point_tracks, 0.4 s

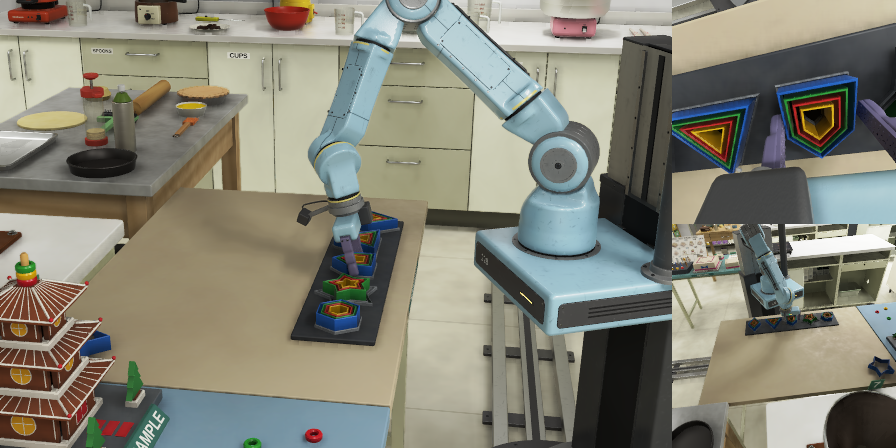R 42 56 1797, 23 92 31, -14 35 -93, 72. Base. Camera 1527, 0 -93 -36
0: (342.4, 193.8, 1.759)
1: (359.6, 243.0, 1.839)
2: (354.0, 261.2, 1.754)
base: (0.000, 0.000, 0.000)

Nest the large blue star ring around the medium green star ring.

0: (341.9, 180.3, 1.749)
1: (359.4, 230.7, 1.829)
2: (352.1, 248.2, 1.744)
